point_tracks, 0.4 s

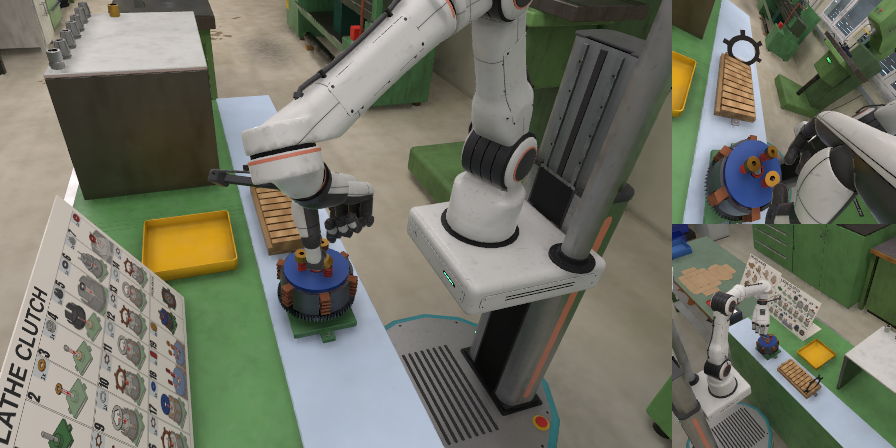R -13 47 802, 10 82 56, 33 -56 76, 19, tips 24 38 155, 24 95 157, 8 62 105, -14 57 94, -31 55 84. Base. Camera 1498, 4 -81 -59
0: (319.3, 190.6, 0.735)
1: (323.5, 257.6, 0.787)
2: (331.3, 243.9, 0.817)
3: (0.024, 0.038, 0.155)
4: (0.024, 0.095, 0.157)
5: (0.008, 0.062, 0.105)
6: (-0.014, 0.057, 0.094)
7: (-0.031, 0.055, 0.084)
base: (0.000, 0.000, 0.000)

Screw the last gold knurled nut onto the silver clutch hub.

0: (305.4, 192.9, 0.734)
1: (328.6, 256.4, 0.787)
2: (327.0, 242.3, 0.819)
3: (0.024, 0.039, 0.155)
4: (0.024, 0.094, 0.157)
7: (-0.030, 0.056, 0.084)
